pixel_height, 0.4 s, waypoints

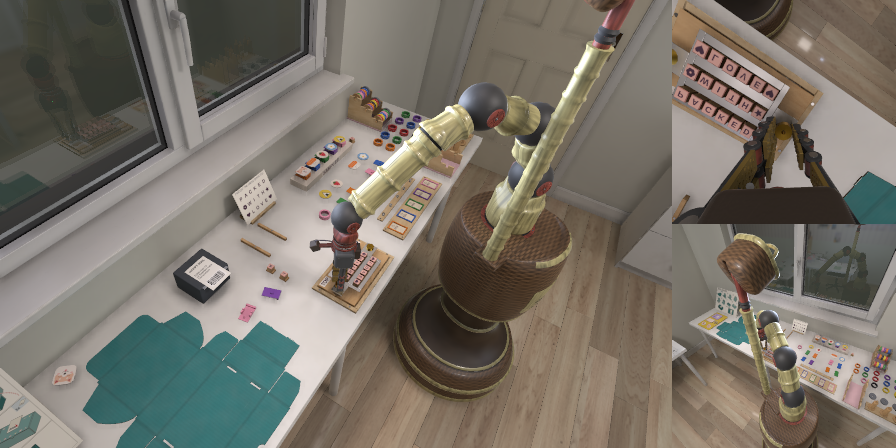R 86 1017 740, 1 100 1, 6 0 -100, 23. Base. Camera 1085, 5 72 69, 100 -7 0

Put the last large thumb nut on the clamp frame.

R339282062500500500493 B500500500
